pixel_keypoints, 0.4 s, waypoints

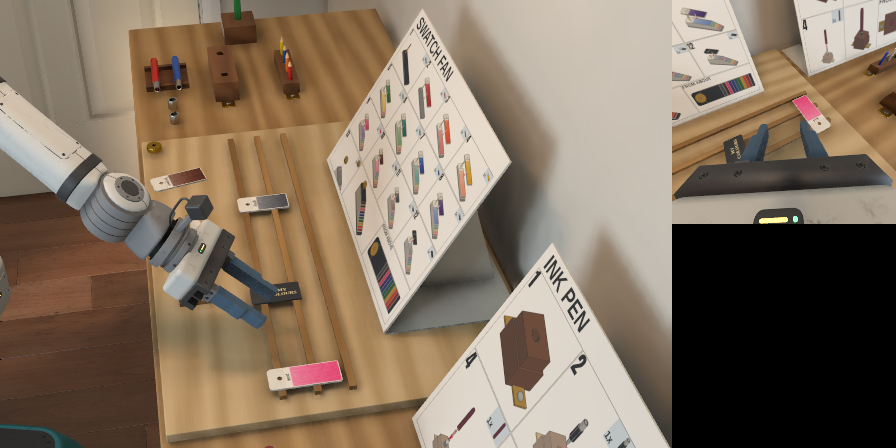R -98 104 1360, 80 56 22, -22 60 -77, 45. Camera 1003, 0 -79 -61

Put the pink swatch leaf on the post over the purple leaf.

R370628445449653469454707467
